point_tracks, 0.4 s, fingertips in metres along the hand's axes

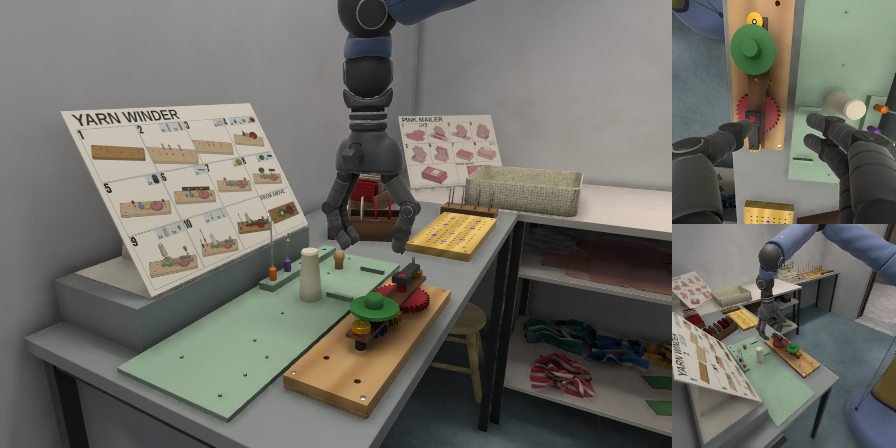R 56 23 750, 3 96 26, -87 -10 48, 68, tips 0 -53 177, 15 38 178, -15 38 178. Base. Camera 373, 0 -96 -29
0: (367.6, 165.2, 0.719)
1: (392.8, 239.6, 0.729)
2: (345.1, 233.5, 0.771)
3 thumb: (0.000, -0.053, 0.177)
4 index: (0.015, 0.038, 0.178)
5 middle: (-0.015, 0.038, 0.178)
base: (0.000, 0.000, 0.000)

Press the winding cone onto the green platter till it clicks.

0: (357.2, 161.1, 0.721)
1: (373.2, 234.6, 0.739)
2: (341.2, 229.9, 0.767)
3 thumb: (0.000, -0.033, 0.177)
4 index: (0.015, 0.028, 0.178)
5 middle: (-0.015, 0.028, 0.178)
